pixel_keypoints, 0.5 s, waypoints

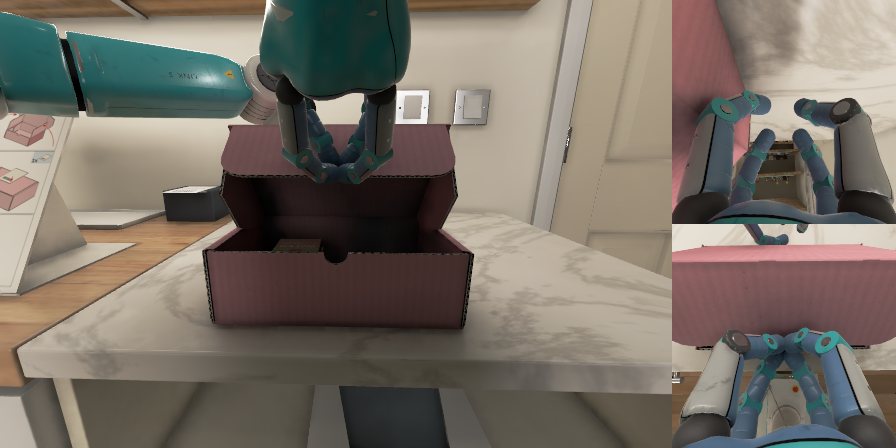R 2 -47 230, 2 61 80, 68 57 -46, 2, tips 0 -7 119, 8 0 120, 0 8 121, -8 0 121. L 20 -16 446, 58 78 25, -61 20 77, 28, tips 0 21 123, 24 0 123, 0 -21 123, -21 0 123. Base. Head 4 14. Camera 160, 0 -97 -24

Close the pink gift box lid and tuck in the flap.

R498156520495413521508430533t500503499i492500496m500490495r510500495 L466388495501489500523478492t500501500i500500501m500499500r499500500 B500500500
